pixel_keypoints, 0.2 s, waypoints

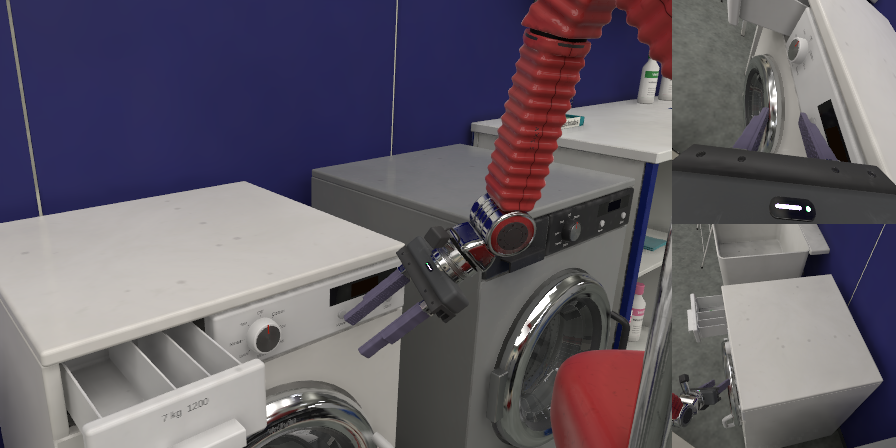R 39 170 936, -75 63 21, -32 -63 71, 56. Camera 1216, 1 -95 -32

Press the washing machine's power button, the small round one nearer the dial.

R583592503533688504517634504
